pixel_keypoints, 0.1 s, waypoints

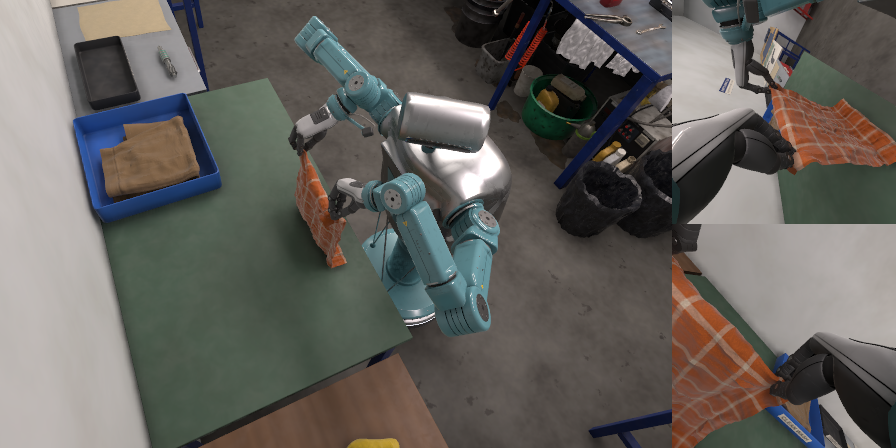R -92 -193 1122, -37 47 80, -85 18 -50, 0, tips 15 36 125, 21 50 125, 5 47 125. L 1 -23 1024, -43 61 67, 56 76 -34, 0, tips 15 -44 124, 23 -52 126, 6 -45 123. Base. Camera 1977, 8 -53 -84

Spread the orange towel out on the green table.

R463363512454404513448406514t504534483i497478488m500489494 L506453515488509513481495516t505468483i496524487m499507496
